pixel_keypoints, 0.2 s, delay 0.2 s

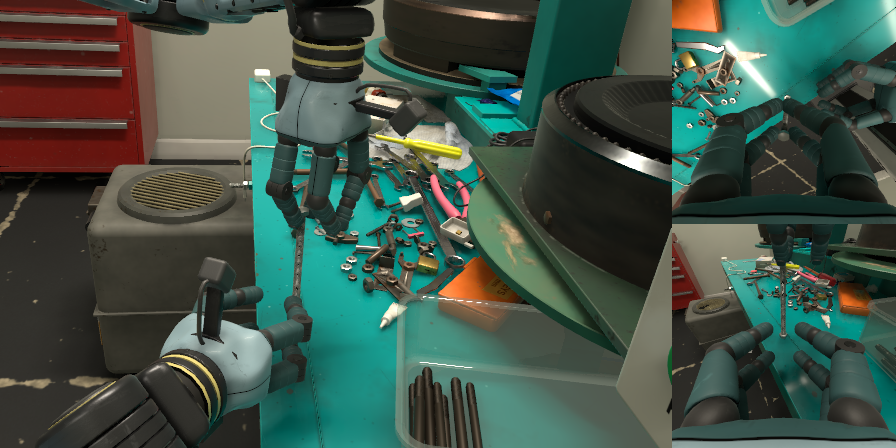R -61 88 576, 31 -21 93, 94 20 -27, 21, tips 19 -19 131, 19 19 131, -19 19 131, -19 -19 132. L -15 -9 593, -6 88 47, -53 37 -77, 0, tips 19 5 131, 19 -8 131, -19 -12 132, -19 12 132. Camera 398, 6 -88 -47

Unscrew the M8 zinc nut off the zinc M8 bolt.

R398669592437591573471605576t500500500i500500500m500500500r500500500 L491262482476462481490449487t500498499i500504498m500508497r500492497
